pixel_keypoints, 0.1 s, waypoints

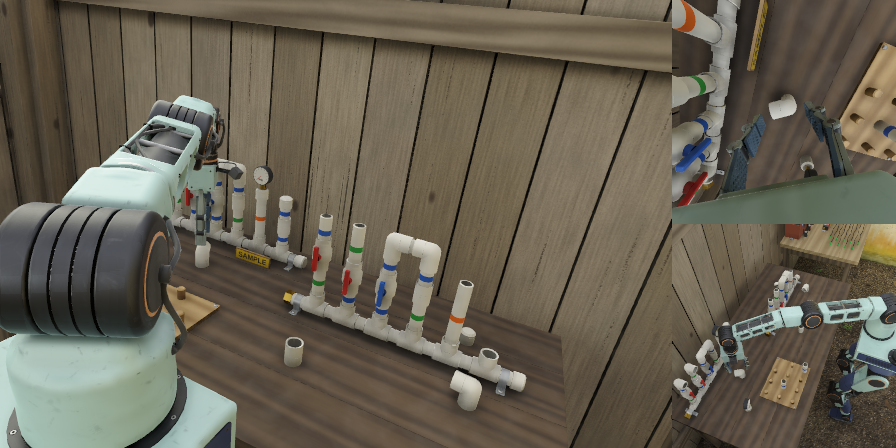R -340 18 1104, -12 92 36, 15 38 -91, 71. Base. Camera 564, 12 -92 -37

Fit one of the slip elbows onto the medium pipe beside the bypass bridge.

R368443500 B500500500
